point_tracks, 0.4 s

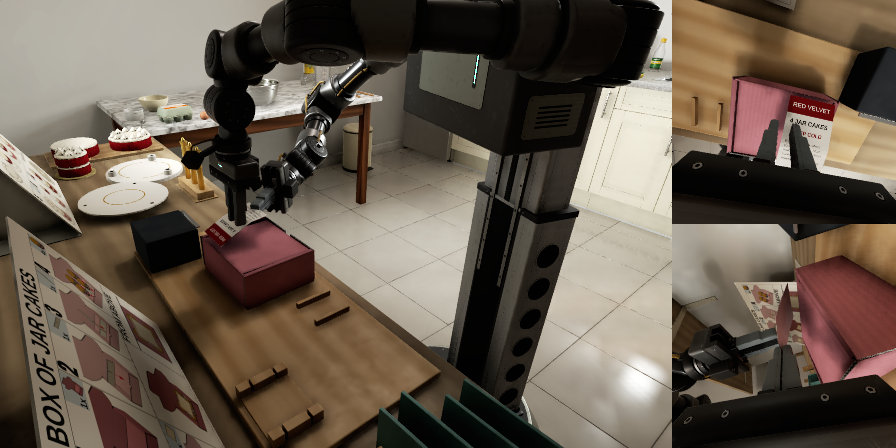R -165 -35 906, -33 51 -80, 6 85 52, 0. L -190 -14 828, -4 89 44, -63 -37 69, 17. Base. Camera 528, 1 -89 -46
0: (280.8, 181.5, 1.002)
1: (255.7, 201.9, 0.901)
2: (257.2, 210.3, 0.912)
10: (231.7, 155.2, 0.774)
11: (231.6, 212.2, 0.840)
12: (240.6, 219.0, 0.815)
base: (0.000, 0.000, 0.000)

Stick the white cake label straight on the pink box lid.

0: (298.3, 187.1, 0.990)
1: (274.8, 208.5, 0.889)
2: (276.2, 216.9, 0.900)
10: (231.7, 155.3, 0.774)
11: (231.6, 212.3, 0.840)
12: (240.5, 219.1, 0.815)
